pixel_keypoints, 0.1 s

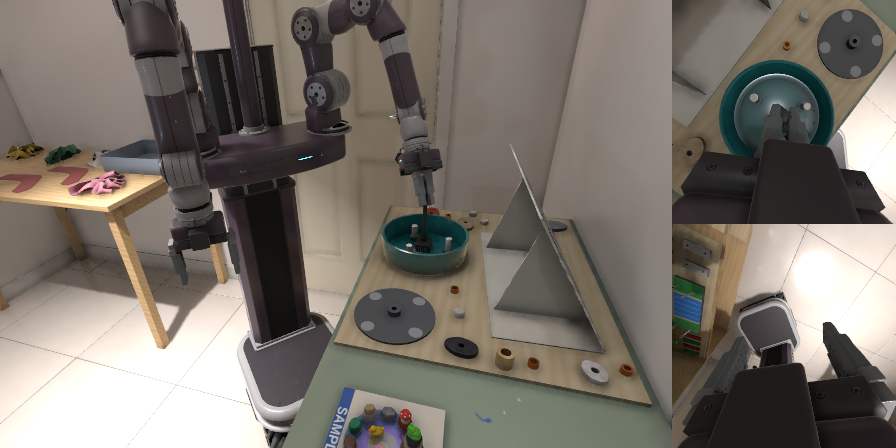R -258 98 773, 6 88 47, -95 19 -23, 94. L 224 -58 932, 16 99 -6, -98 15 -14, 10. Base. Camera 1367, -6 -88 -47

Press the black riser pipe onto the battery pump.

R361492500403560500346578501 L581398504585468504592467503 B500500500
